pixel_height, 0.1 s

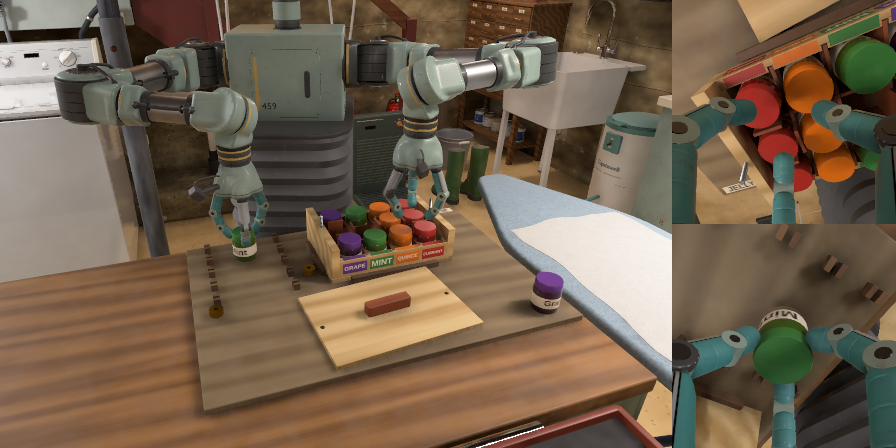R -188 473 848, 0 100 0, -31 0 95, 39, tips 0 -29 146, 24 14 146, -23 13 146. L 146 427 858, -1 100 0, -90 -1 -44, 48, tips 0 32 146, 28 -16 147, -28 -16 146. Base. Camera 549, 0 47 88, 100 1 0

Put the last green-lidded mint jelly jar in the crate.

R243212119500499500485t500509497i488493495m511493495 L441218117500481500502t500501500i500499499m499500500 B500500500
